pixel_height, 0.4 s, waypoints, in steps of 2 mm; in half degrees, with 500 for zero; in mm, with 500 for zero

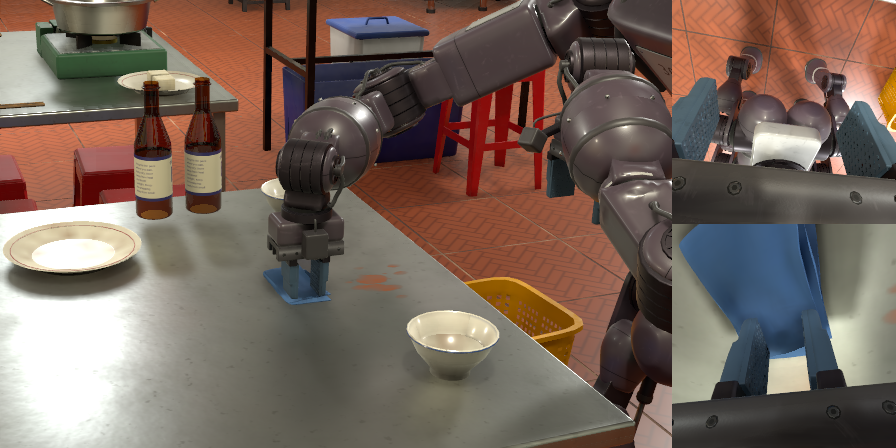R -24 637 1433, -1 100 0, 94 0 35, 29. L 333 472 1353, 0 100 0, -38 0 93, 94. Camera 1273, 1 36 93, 100 -3 0

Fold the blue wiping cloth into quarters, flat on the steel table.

R305277323500500500540 L582199401
